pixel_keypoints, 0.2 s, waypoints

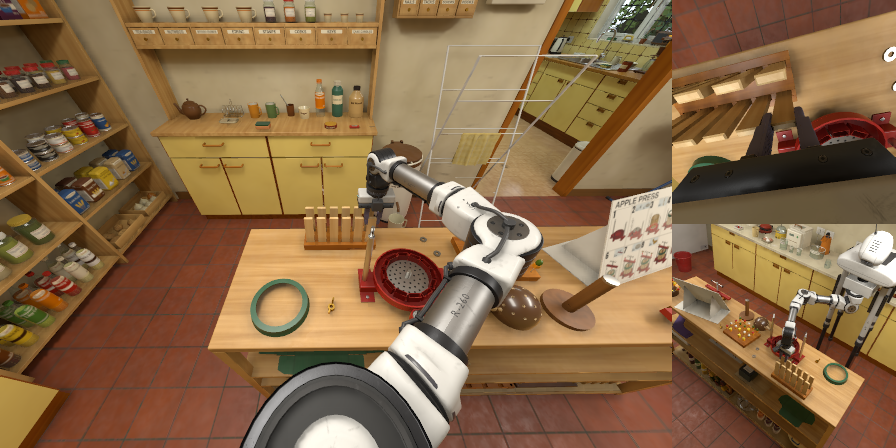R 125 -13 778, -1 72 69, 100 -1 2, 29. Base. Head 0 44. Camera 666, 0 -72 -69

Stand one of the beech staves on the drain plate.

R539448492530490493541490493 B500500500
